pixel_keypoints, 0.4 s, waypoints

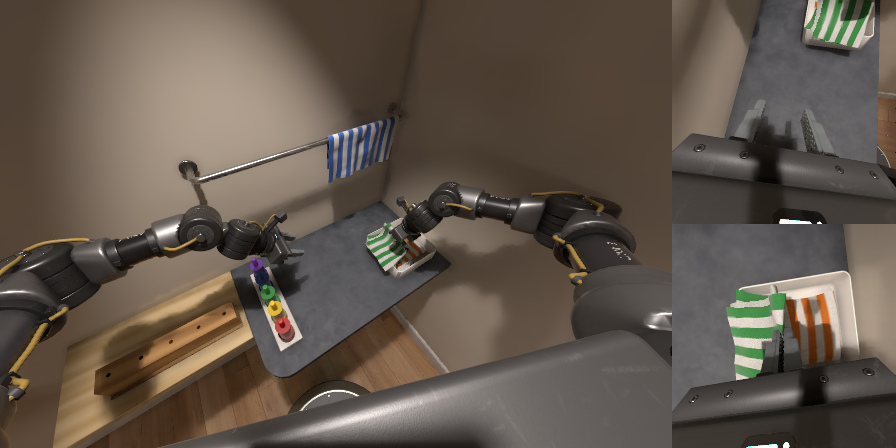R 224 41 829, -12 29 95, 82 -51 26, 3. L -125 66 695, 47 15 87, 53 74 -41, 49. Base. Head -11 49. Camera 772, 0 -66 -75

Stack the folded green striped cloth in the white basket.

R583503575568516568570513564 L431526500464544500454518500 B500500500
